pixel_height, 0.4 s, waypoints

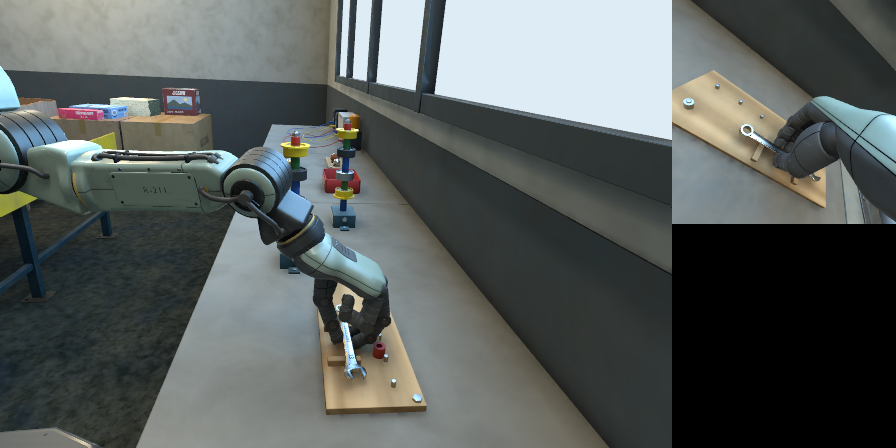R 33 362 516, 0 100 0, 100 0 6, 9, tips 19 42 149, 30 70 150, 8 71 150, -14 51 68. Camera 394, 2 35 94, 100 -5 0

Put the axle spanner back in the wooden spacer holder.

R346332030501501500491t500503499i500498499m500498499r500500500
